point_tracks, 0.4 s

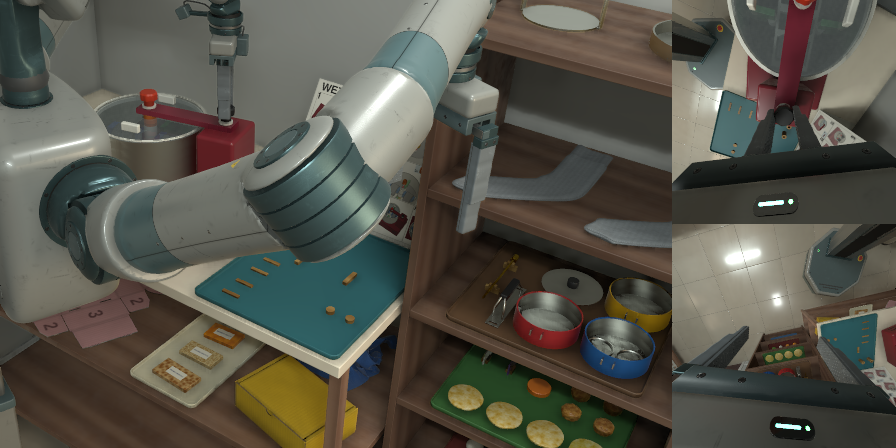R 117 -35 1040, -7 84 53, -60 -46 66, 128. L -228 -238 1698, -7 85 53, 1 -53 85, 33. Base. Camera 1012, 7 -84 -53
0: (440.8, 108.4, 0.976)
1: (468.6, 222.5, 0.992)
2: (390.2, 170.7, 1.089)
10: (224.5, 52.2, 1.634)
11: (226.2, 102.5, 1.720)
12: (222.9, 113.0, 1.675)
base: (0.000, 0.000, 0.000)

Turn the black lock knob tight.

0: (441.1, 108.2, 0.977)
1: (468.8, 222.2, 0.993)
2: (390.4, 170.5, 1.090)
10: (224.8, 52.0, 1.635)
11: (226.9, 100.6, 1.727)
12: (223.0, 114.3, 1.670)
